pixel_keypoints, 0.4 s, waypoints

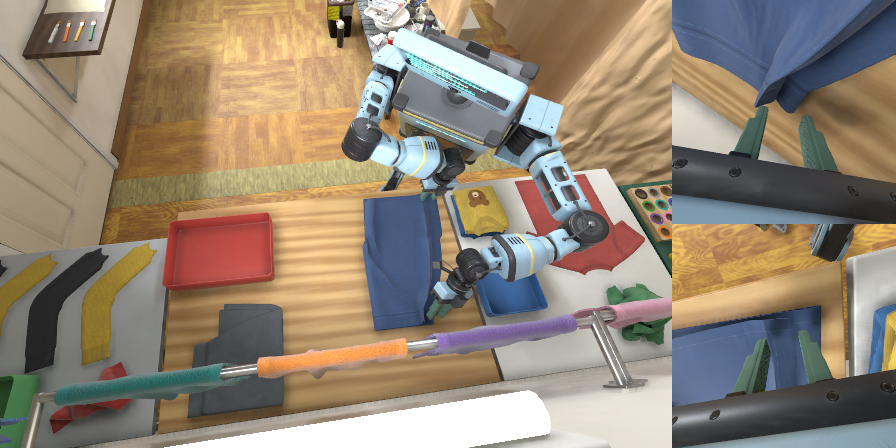R 346 -102 1192, -10 45 89, 99 -8 14, 33. L 312 281 992, -32 81 49, 89 8 45, 36. Base. Camera 1835, 2 -43 -90

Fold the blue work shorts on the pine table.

R596434502580461504591459501 L626584469615625474601627478 B500500500
